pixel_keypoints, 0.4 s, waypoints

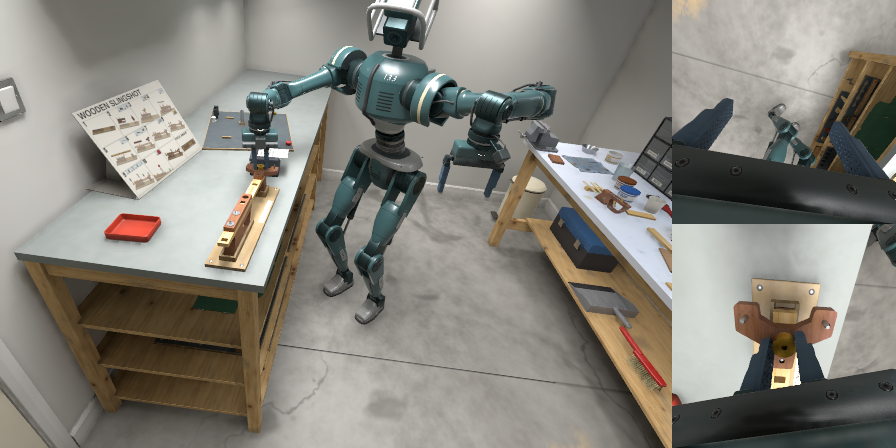R -254 -197 1200, -10 81 58, 97 -5 24, 25. L 326 -88 903, -10 80 59, -99 -10 -3, 110. Base. Camera 690, 10 -81 -58

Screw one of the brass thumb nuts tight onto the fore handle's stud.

R423360500417415489430407511 L642381500 B500500500
